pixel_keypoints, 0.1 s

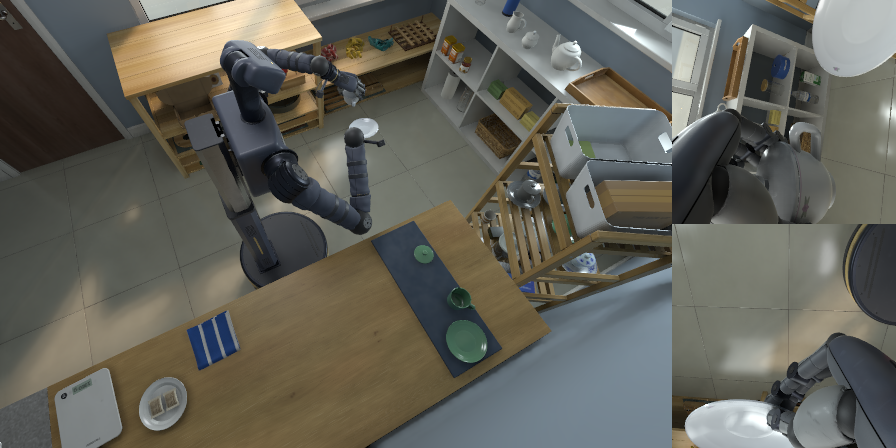R 110 -367 1367, 20 -67 71, -8 71 70, 0, tips 15 39 124, 23 50 125, 7 53 125, -10 43 56, -22 41 51. L 69 -582 1442, 20 4 98, -95 -23 20, 72, tips 15 -6 125, 21 -96 127, 4 -91 126, -12 -90 122, -28 -90 109. Base. Camera 1201, 1 -45 -89

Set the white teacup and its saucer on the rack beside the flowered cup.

R520392500525368499524374499t505524490i497489495m499494498r500500500l501499501 L510288499506304498522309500t499481499i499502501m500513498r501503500l500499499 B563498466
